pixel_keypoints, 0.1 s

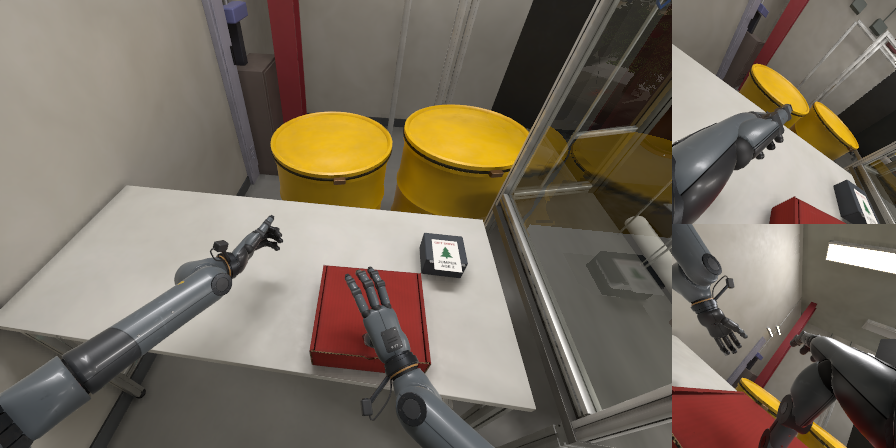R 53 187 665, -31 -19 93, -20 -94 -26, 96, tips 17 -37 106, 32 130 106, 6 131 107, -20 130 104. L -133 57 767, 94 7 34, 25 56 -79, 0, tips 67 -95 79, 27 -81 104, 6 -85 111, -16 -78 105. Base. Head 7 46. Camera 769, 0 -70 -72

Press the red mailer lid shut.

R547666498527654498518587498t500499499i500500500m500500500r500500500 L399528500448535500447528500t499500500i500500501m500500500r500501500 B500500500
